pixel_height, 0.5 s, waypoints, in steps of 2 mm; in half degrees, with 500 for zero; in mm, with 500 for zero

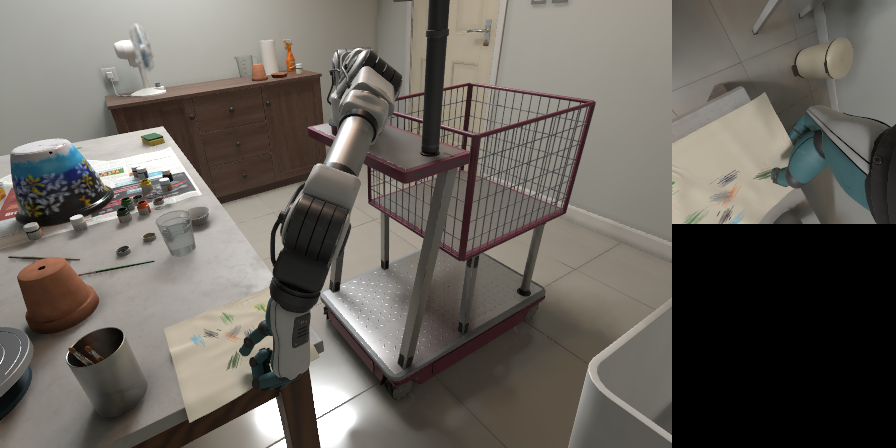R -149 445 376, -78 61 16, 39 66 -64, 19, tips 15 23 124, 15 71 125, 6 43 74, -10 40 66. Camera 1200, -3 50 87, 100 6 0

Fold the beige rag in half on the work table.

R254366378500500500488t500508500i500491500m500500500r500500500
